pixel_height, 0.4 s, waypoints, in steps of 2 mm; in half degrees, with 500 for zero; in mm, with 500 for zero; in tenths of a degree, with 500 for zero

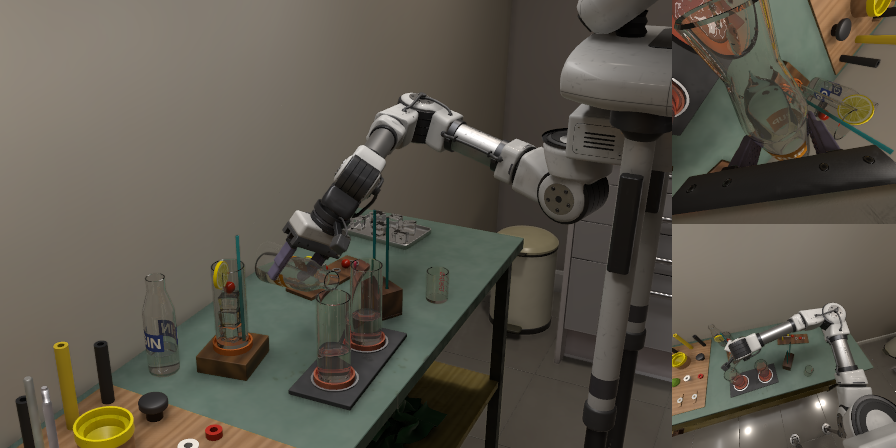R -93 678 1374, -56 83 -1, -72 -49 -50, 56. Base. Camera 1701, 0 39 92, 100 1 0

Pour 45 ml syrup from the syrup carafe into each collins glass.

R290284504479500482490 B500500500
